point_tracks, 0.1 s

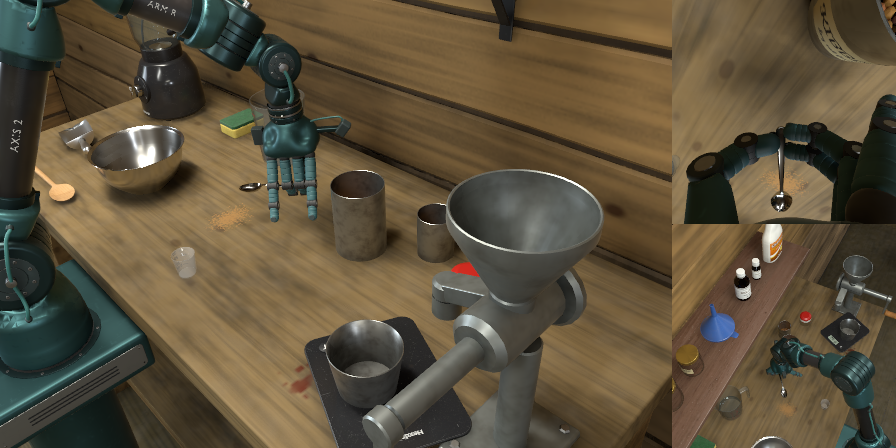R -61 -67 1132, 16 81 57, -14 59 -80, 2, tips 0 -13 128, 35 92 138, 12 7 131, -12 7 130, -35 92 138. Camera 663, -7 -82 -57
0: (289.0, 129.3, 1.064)
1: (303.2, 183.7, 1.141)
2: (301.0, 190.3, 1.123)
3: (0.000, -0.013, 0.128)
4: (0.035, 0.092, 0.138)
5: (0.012, 0.007, 0.131)
6: (-0.012, 0.007, 0.130)
7: (-0.035, 0.092, 0.138)

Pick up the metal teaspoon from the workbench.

0: (279.8, 107.5, 1.042)
1: (302.4, 164.1, 1.114)
2: (300.8, 169.6, 1.098)
3: (0.000, -0.011, 0.127)
4: (0.035, 0.094, 0.137)
5: (0.012, 0.006, 0.130)
6: (-0.012, 0.004, 0.128)
7: (-0.035, 0.094, 0.137)
